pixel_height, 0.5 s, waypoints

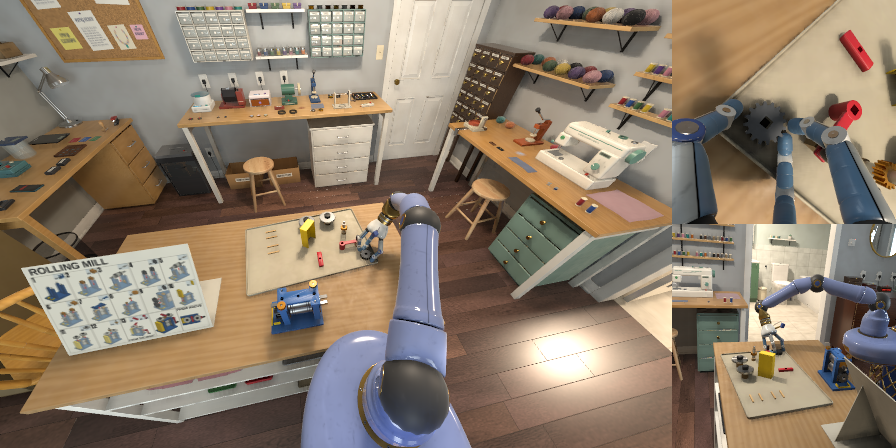R 117 763 590, -49 81 -32, -54 0 84, 40, tips 0 -59 147, 12 7 147, -9 7 145. Base. Camera 784, 0 72 70, 100 0 0

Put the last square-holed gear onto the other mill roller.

R362249020500500500487t500510500i493496500m503497502 B500500500
